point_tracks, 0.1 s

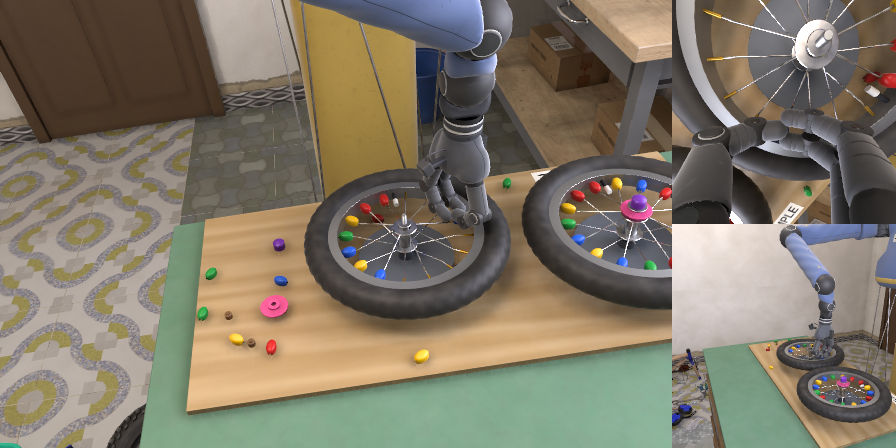R 206 -10 1031, 6 75 66, -52 -54 66, 0, tips 0 -8 156, 15 5 159, -15 6 157. Camera 789, -11 -73 -67
0: (458.5, 160.6, 0.953)
1: (457.1, 220.2, 1.025)
2: (449.6, 214.2, 1.038)
3: (0.000, -0.008, 0.156)
4: (0.015, 0.005, 0.159)
5: (-0.015, 0.006, 0.157)

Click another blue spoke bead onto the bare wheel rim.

0: (458.7, 165.5, 0.958)
1: (457.2, 224.4, 1.031)
2: (449.8, 218.2, 1.044)
3: (0.000, -0.006, 0.156)
4: (0.015, 0.004, 0.159)
5: (-0.015, 0.003, 0.158)
